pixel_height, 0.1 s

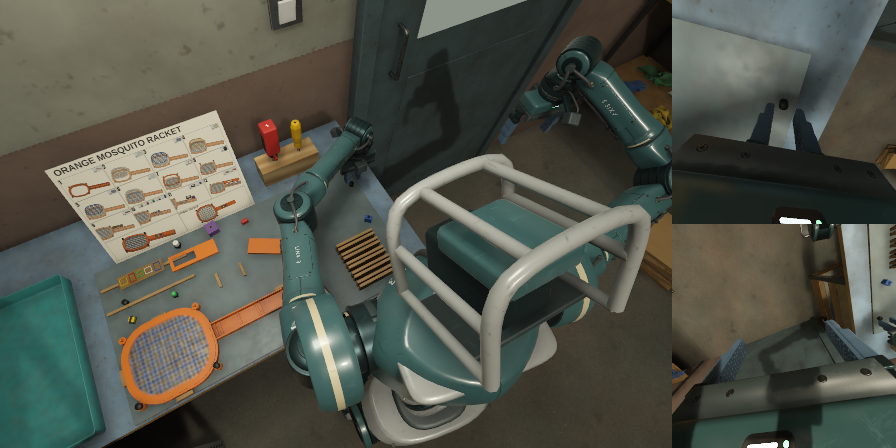R 477 664 596, 0 100 0, -95 0 -32, 110. L 82 935 643, 0 100 1, 88 0 48, 28. Base. Camera 989, 3 89 46, 100 -3 0

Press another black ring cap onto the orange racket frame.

R524131325 L351179038 B500500500
